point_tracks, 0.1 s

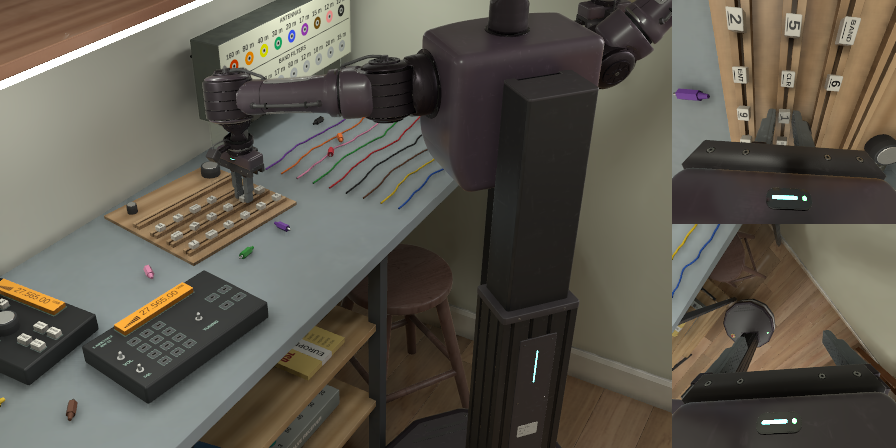R 604 -393 1930, 3 85 53, 95 -18 25, 110. L -221 -70 2007, 3 85 53, -76 -33 56, 23. Base. Camera 1038, -3 -85 -53
0: (604.4, 1.2, 1.866)
1: (572.1, 56.4, 1.914)
2: (621.2, 48.9, 1.946)
10: (238.5, 149.2, 1.944)
11: (236.6, 191.2, 2.019)
12: (249.2, 196.7, 1.995)
base: (0.000, 0.000, 0.000)

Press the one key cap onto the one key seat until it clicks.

10: (238.6, 149.2, 1.944)
11: (240.0, 192.6, 2.013)
12: (245.8, 195.2, 2.002)
